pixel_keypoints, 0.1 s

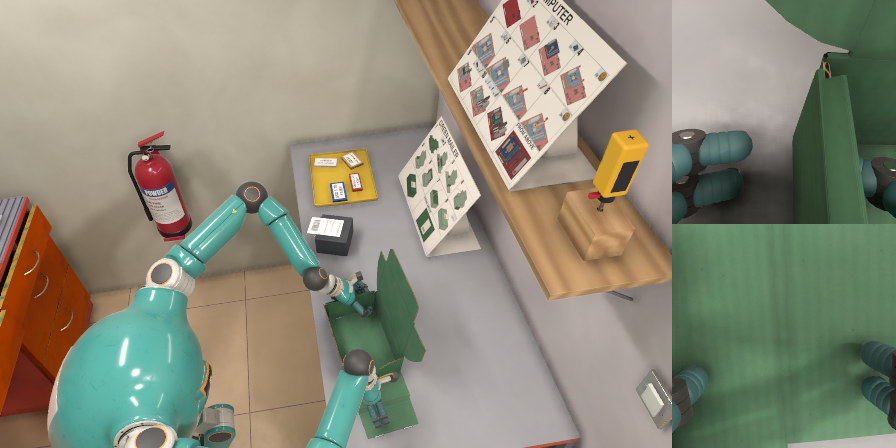R 107 487 1434, 23 65 73, 26 68 -69, 91, tips 0 -55 146, 12 53 147, -12 55 147. L 105 245 1668, 70 37 60, 23 68 -69, 41, tips 0 31 130, 12 -24 131, -12 -29 131. Base. Camera 1404, -5 -68 -73

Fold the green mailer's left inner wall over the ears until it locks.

R530738501532738501545794501t500500500i500501500m500498501 L504599494535626492528600496t500502500i500499500m500502500 B500500500
